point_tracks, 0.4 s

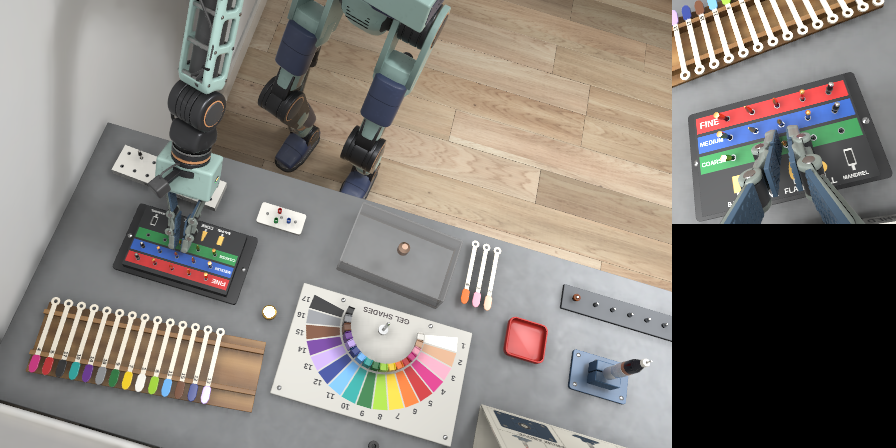R -280 27 1155, -24 75 62, -96 -29 -2, 10. Base. Camera 1161, 11 -37 -92
0: (186.1, 185.4, 1.081)
1: (187.7, 240.2, 1.155)
2: (171.7, 235.3, 1.155)
base: (0.000, 0.000, 0.000)

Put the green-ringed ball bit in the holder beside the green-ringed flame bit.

0: (185.9, 184.0, 1.076)
1: (189.8, 239.8, 1.150)
2: (169.0, 233.5, 1.149)
